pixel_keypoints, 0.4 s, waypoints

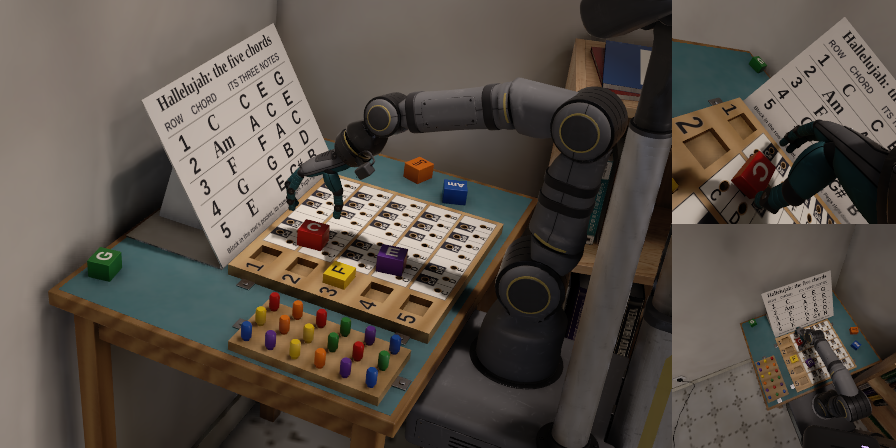R -35 -27 1630, -7 85 52, -94 -23 25, 63, tips 12 1 104, 20 77 105, 5 77 105. Base. Camera 918, 7 -85 -52

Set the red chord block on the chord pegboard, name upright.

R484402506501505506457489506t500503500i500497500m500497500 B500500500
